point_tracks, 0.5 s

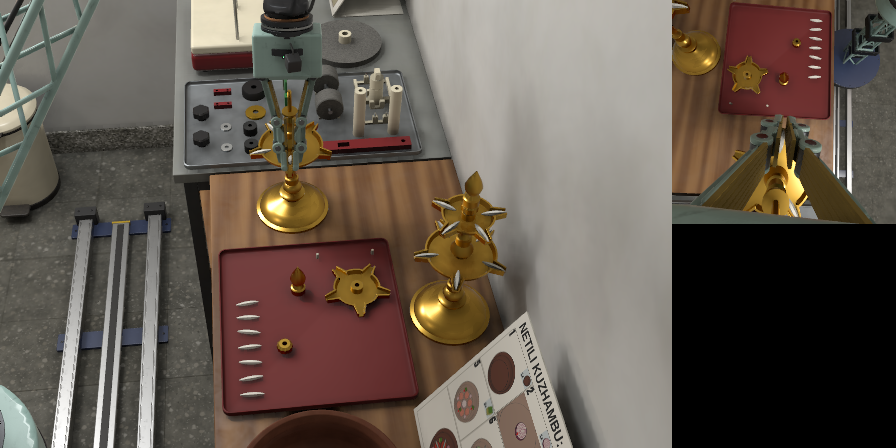R -85 -124 1559, -1 88 47, -100 1 -4, 6. Camera 1283, 2 -68 -74
0: (287.6, 93.9, 1.503)
1: (296.0, 155.7, 1.560)
2: (282.0, 155.9, 1.559)

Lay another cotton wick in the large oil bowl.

0: (287.1, 98.7, 1.510)
1: (296.2, 159.8, 1.568)
2: (281.5, 160.1, 1.567)
